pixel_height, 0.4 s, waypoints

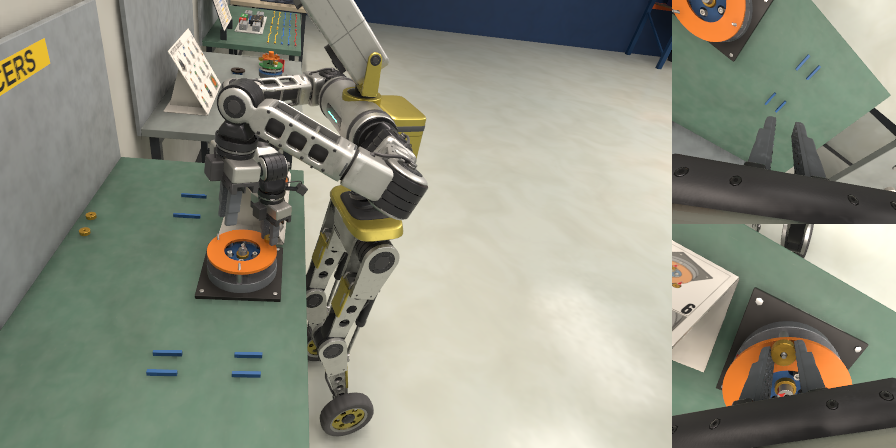R -88 729 970, 0 100 0, 69 0 -73, 25. L -138 471 683, -10 99 -6, 52 0 -85, 20. Base. Camera 824, 7 56 82, 99 -12 0

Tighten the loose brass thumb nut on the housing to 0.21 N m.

R269236096500604500490 L227213353 B500500500
